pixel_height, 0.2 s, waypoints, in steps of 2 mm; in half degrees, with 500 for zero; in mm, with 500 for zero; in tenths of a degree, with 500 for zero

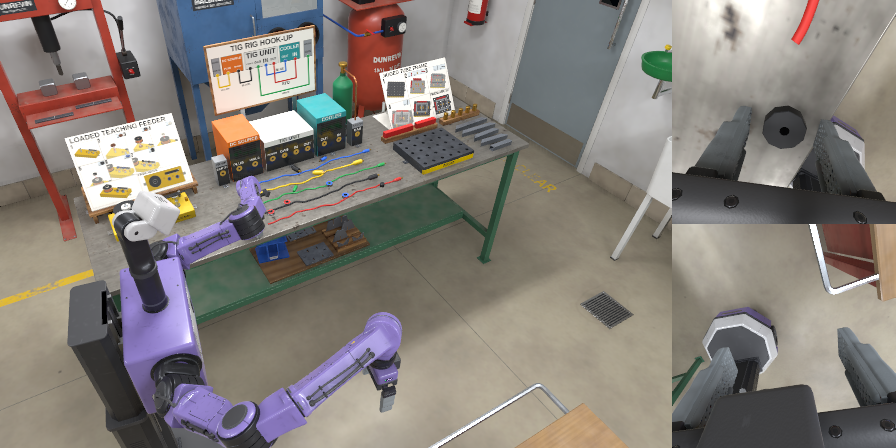R 103 1075 647, 0 100 0, 34 0 -94, 94. L -319 1326 1494, 0 100 0, 68 0 -74, 58. Base. Camera 2197, 0 65 76, 100 0 0

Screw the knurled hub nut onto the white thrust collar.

R376387561 L254230432 B500500500
